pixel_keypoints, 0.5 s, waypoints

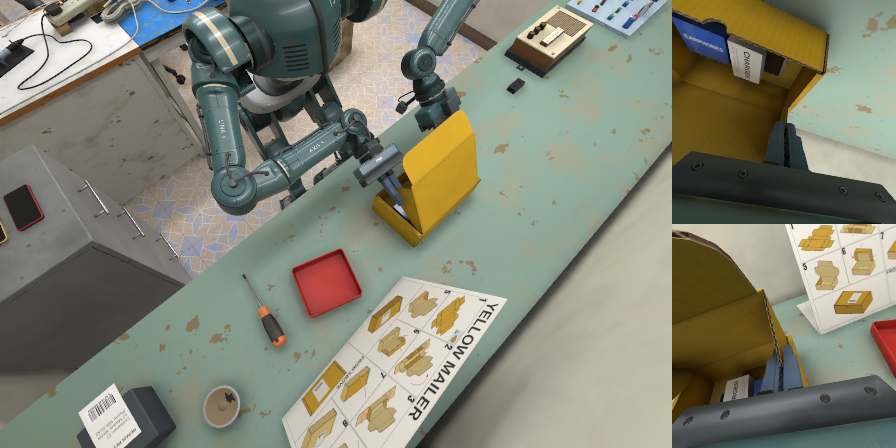R 155 -58 732, 58 81 7, -80 58 -17, 2. L 292 -201 775, 53 74 42, 65 -67 35, 3. Base. Camera 1576, -2 -40 -92

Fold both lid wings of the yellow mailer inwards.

R527409550564460524555471522 L585320552613374530604387523 B500500500
